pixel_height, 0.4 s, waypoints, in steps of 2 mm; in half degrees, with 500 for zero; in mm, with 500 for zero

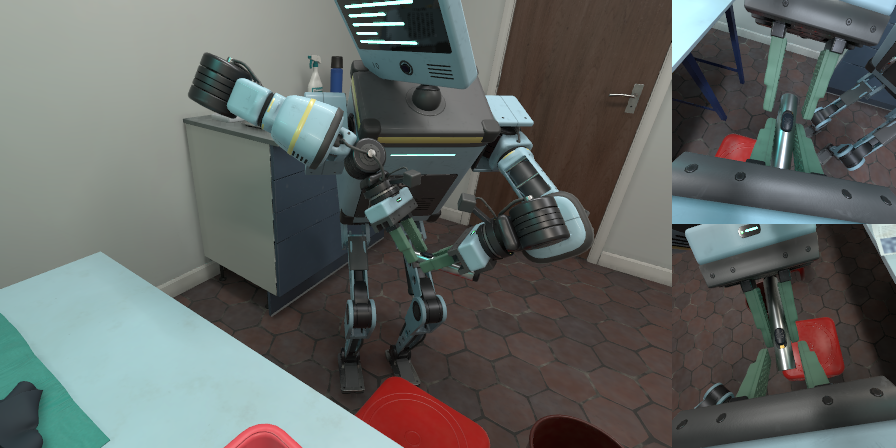R 170 365 630, 52 78 -35, -57 0 -82, 36. L 197 379 612, -63 64 43, 56 0 83, 23. Camera 1222, 1 44 90, 100 -3 0

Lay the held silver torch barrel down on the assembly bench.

R414253426500500500497 L429262422500500500477
